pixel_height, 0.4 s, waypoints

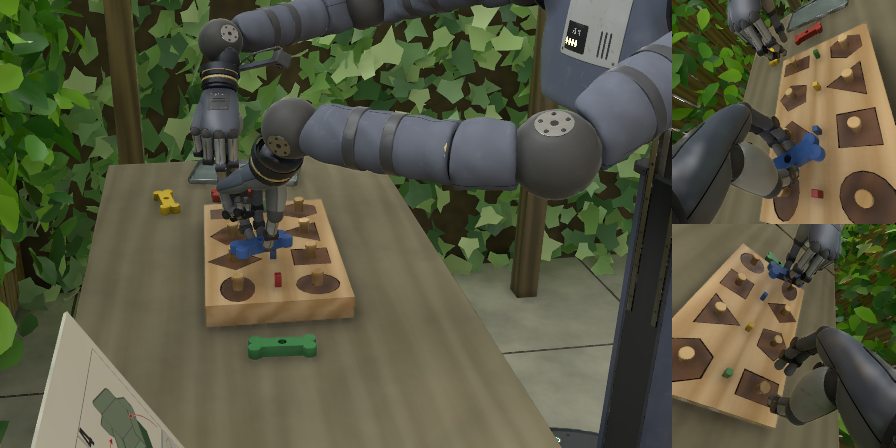R -169 491 1315, 0 100 0, 3 0 -100, 29, tips 14 25 124, 23 69 125, 6 69 125, -10 41 66, -22 39 59. L -100 499 1089, -2 100 4, 57 4 -82, 16, tips 15 -30 124, 24 -61 125, 7 -62 125, -10 -42 56, -22 -41 51. Base. Camera 594, 0 40 92, 100 -1 0

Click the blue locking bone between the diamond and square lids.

R229173103500500500501t500500500i500500500m500500500r500500500l501500500 L268226090500535500485t502484495i499509497m499508497r500500500l500500500 B500500500
